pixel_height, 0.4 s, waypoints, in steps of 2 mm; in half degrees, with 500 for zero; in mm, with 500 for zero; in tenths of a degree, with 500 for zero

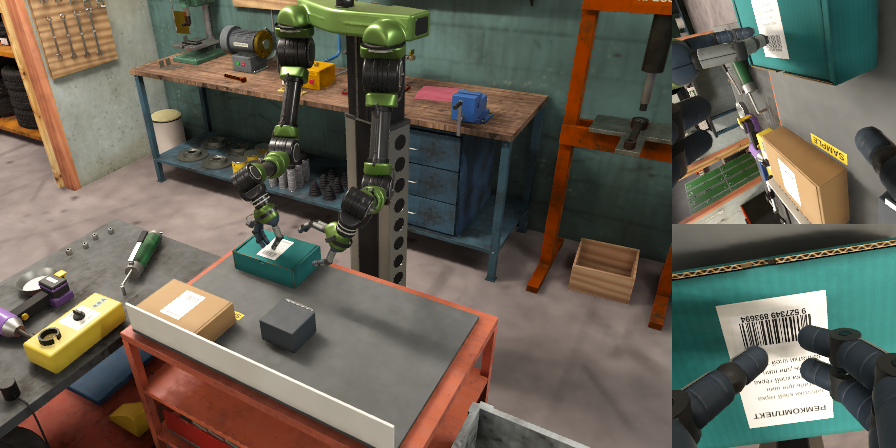R -266 1030 1596, -3 100 2, -83 -3 55, 19, tips 0 -19 146, 12 17 147, -12 17 146. L -119 956 1459, -74 52 42, 29 81 -51, 91, tips 0 55 145, 12 -53 147, -12 -53 146. Base. Camera 1968, -2 52 86, 100 4 0

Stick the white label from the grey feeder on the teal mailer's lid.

R266250459500500500499t500501500i500500500m500500500 L310245506500500500501t500500501i500500500m500500500 B500500500
